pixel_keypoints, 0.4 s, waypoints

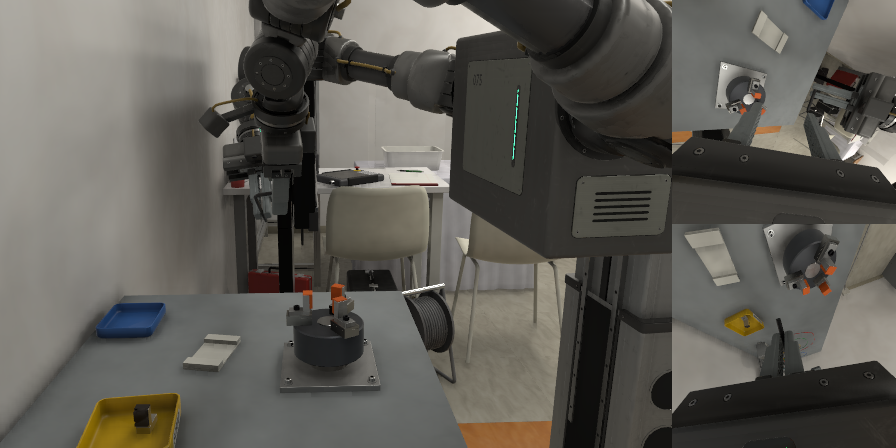R -118 -22 934, 12 90 -42, 99 -14 -2, 4. L -82 -49 813, -10 68 73, -15 -73 66, 58. Base. Camera 457, 0 -97 -25

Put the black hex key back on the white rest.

R410418485411523512417519497 L452359475451490423458514381 B500500500
